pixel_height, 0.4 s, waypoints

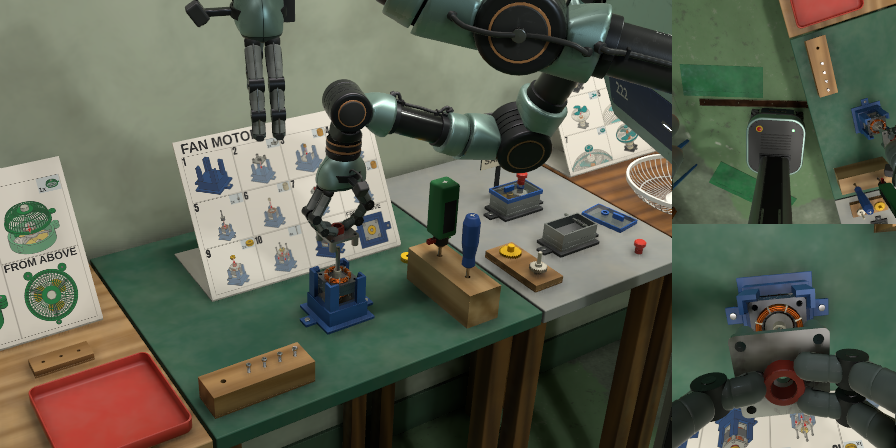R 11 794 1377, -5 100 -1, -87 -5 -49, 15, tips 0 -18 129, 12 14 130, -12 14 131. L -87 419 1038, 0 100 1, -20 -1 98, 126, tips 0 75 145, 12 -74 147, -12 -74 147. Base. Camera 964, 1 49 87, 100 -1 0

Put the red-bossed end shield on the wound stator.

R337242149501500500485t500509496i500491494m500490494 L260102545500500500500 B500501500
